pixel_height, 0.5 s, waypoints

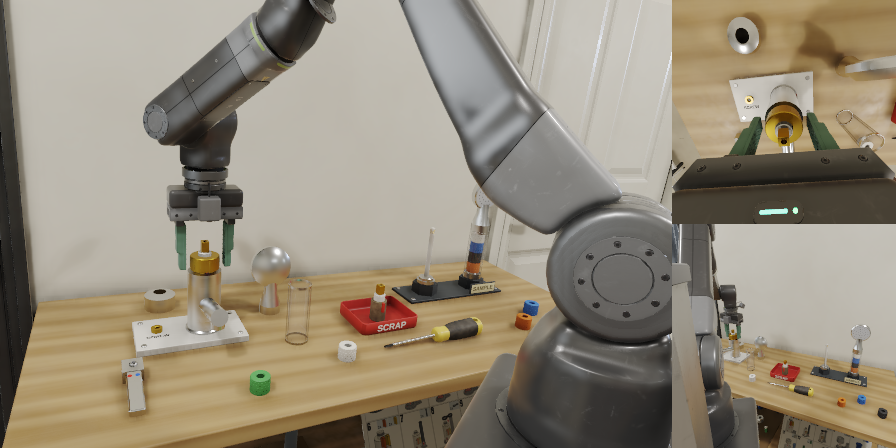R -192 283 747, 0 100 0, 91 0 42, 60. Base. Camera 415, 2 26 96, 100 -8 0

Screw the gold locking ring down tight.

R203259133499363500500 B500500500
